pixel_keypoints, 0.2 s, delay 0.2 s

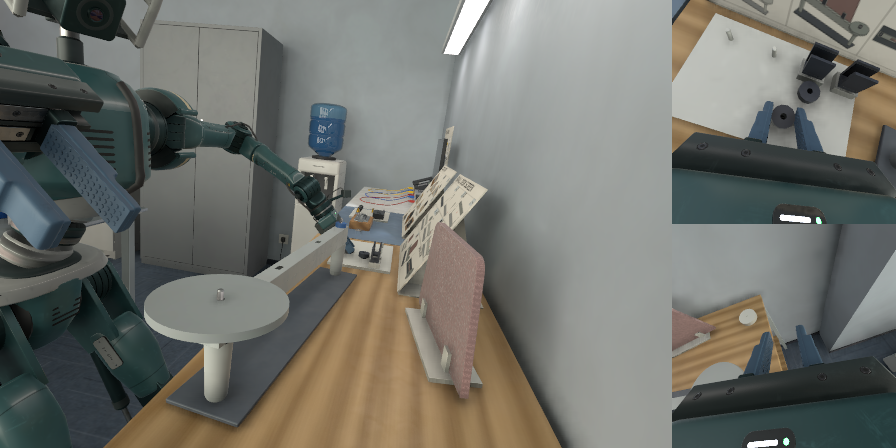R -141 -6 213, 70 71 -11, -33 18 -93, 34. L 40 67 1126, 59 80 15, -4 21 -98, 31. Base. Camera 337, 11 -97 -22

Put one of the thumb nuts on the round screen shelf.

R131269501 L489463486513515487513510480 B500500500
